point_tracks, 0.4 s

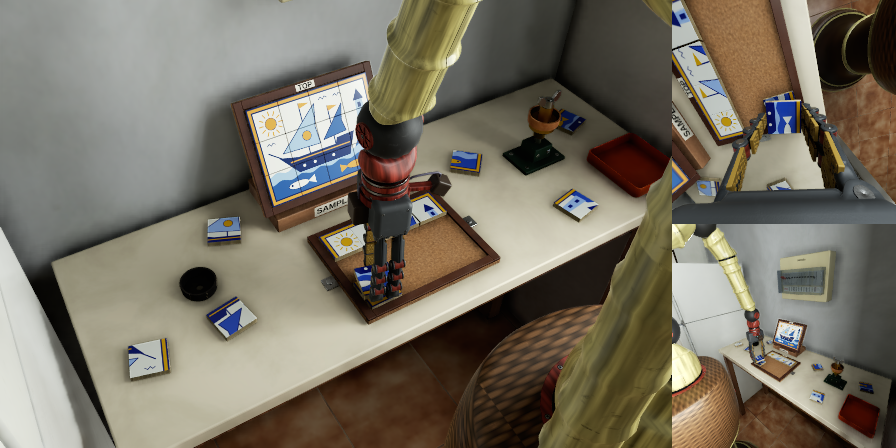R 64 74 1020, -1 70 71, 27 68 -68, 56. Camera 1663, 0 -70 -72
0: (381.1, 215.2, 0.935)
1: (368.9, 253.4, 1.046)
2: (384.5, 289.6, 0.995)

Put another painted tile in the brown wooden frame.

0: (413.1, 204.4, 0.963)
1: (395.2, 244.6, 1.071)
2: (419.6, 273.8, 1.028)
